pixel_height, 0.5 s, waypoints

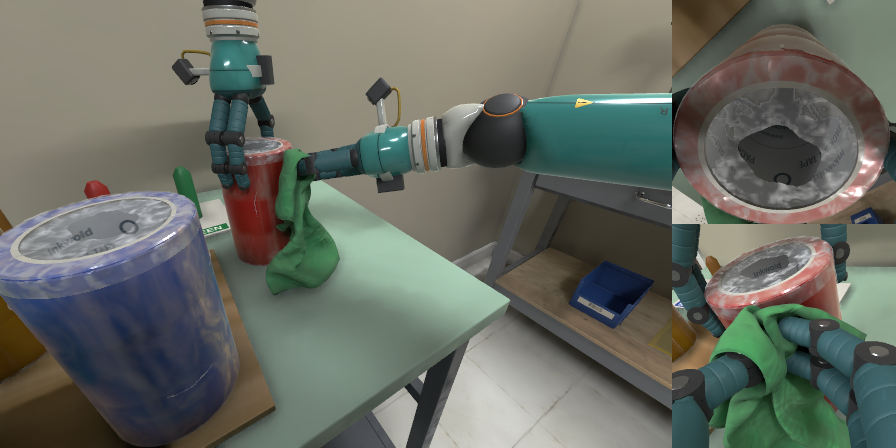R -46 120 361, -92 26 30, 37 25 90, 0, tips 0 -10 144, 12 5 145, -12 5 145. L -119 120 383, 1 100 -1, 17 1 98, 97, tips 0 57 146, 12 -57 146, -12 -58 147. Base. Head -2 30. Camera 265, 0 50 87, 100 0 0

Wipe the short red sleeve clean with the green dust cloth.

R299165150500500500500t500527484i500481489m500478488 L254163144502578499485t500464497i500531499m500530499 B500500500
